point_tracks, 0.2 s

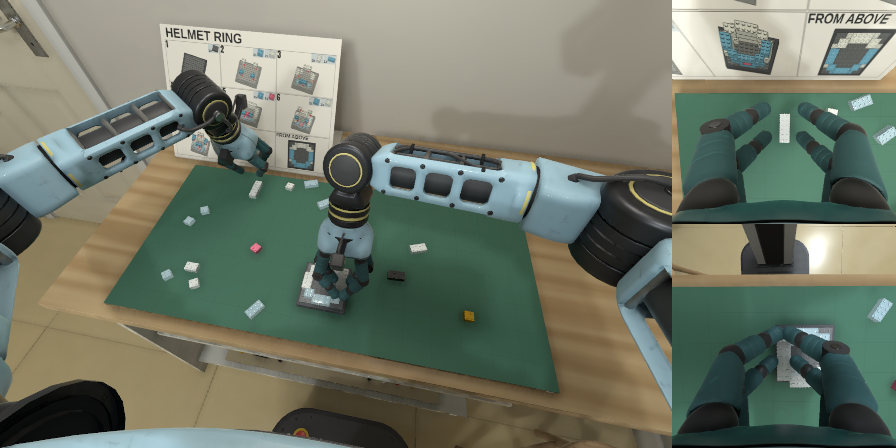R 8 104 524, -8 84 53, -98 -15 10, 0, tips 19 -7 131, 19 6 130, -19 14 131, -19 -15 131. L -190 -136 686, 8 25 96, 98 16 -12, 27, tips 19 22 131, 19 -21 131, -19 -22 131, -19 22 131. Base. Head 10 53. Camera 1354, 0 -59 -80
0: (346.1, 224.9, 0.460)
1: (345.2, 284.9, 0.523)
2: (333.7, 282.9, 0.525)
3: (0.019, -0.007, 0.131)
4: (0.019, 0.006, 0.130)
5: (-0.019, 0.014, 0.131)
6: (-0.019, -0.015, 0.131)
10: (228.3, 134.0, 0.571)
11: (260.4, 163.9, 0.684)
12: (240.4, 161.1, 0.689)
13: (0.019, 0.022, 0.131)
14: (0.019, -0.021, 0.131)
15: (-0.019, -0.022, 0.131)
16: (-0.019, 0.022, 0.131)
base: (0.000, 0.000, 0.000)
head: (0.175, 0.932)

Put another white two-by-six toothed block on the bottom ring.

0: (345.5, 226.1, 0.463)
1: (345.3, 285.7, 0.525)
2: (333.9, 283.7, 0.528)
3: (0.019, -0.006, 0.130)
4: (0.019, 0.002, 0.128)
5: (-0.019, 0.010, 0.129)
6: (-0.019, -0.010, 0.129)
10: (228.4, 134.0, 0.571)
11: (260.4, 163.9, 0.684)
12: (240.5, 161.1, 0.689)
14: (0.019, -0.022, 0.131)
head: (0.177, 0.932)
